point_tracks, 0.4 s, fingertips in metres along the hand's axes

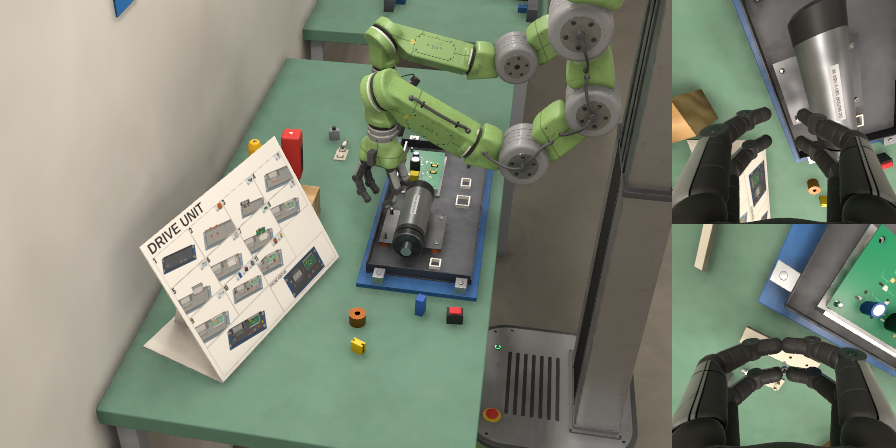R 117 -232 2239, 2 79 61, 32 57 -76, 0, tips 18 -8 130, 18 5 130, -18 9 131, -18 -10 131. L 96 -61 1931, 1 80 61, 85 31 -43, 28, tips 18 22 147, 18 -22 146, -18 -22 147, -18 21 146. Base. Camera 1246, -2 -79 -61
0: (382.8, 86.8, 2.166)
1: (380.7, 127.7, 2.246)
2: (383.6, 131.7, 2.231)
3 thumb: (0.018, -0.008, 0.130)
4 index: (0.018, 0.005, 0.130)
5 middle: (-0.018, 0.009, 0.131)
6 ring: (-0.018, -0.010, 0.131)
10: (380.9, 146.9, 1.858)
11: (389.7, 197.8, 1.920)
12: (370.2, 191.1, 1.941)
13 thumb: (0.018, 0.022, 0.147)
14 index: (0.018, -0.022, 0.146)
15 middle: (-0.018, -0.022, 0.147)
16 ring: (-0.018, 0.021, 0.146)
base: (0.000, 0.000, 0.000)

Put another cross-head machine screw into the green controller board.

0: (404.1, 93.3, 2.087)
1: (402.5, 135.4, 2.168)
2: (405.9, 139.4, 2.153)
3 thumb: (0.018, -0.007, 0.129)
4 index: (0.018, 0.003, 0.129)
5 middle: (-0.018, 0.005, 0.129)
6 ring: (-0.018, -0.005, 0.129)
10: (381.1, 146.9, 1.858)
11: (389.8, 197.8, 1.920)
12: (370.3, 191.1, 1.940)
13 thumb: (0.018, 0.021, 0.146)
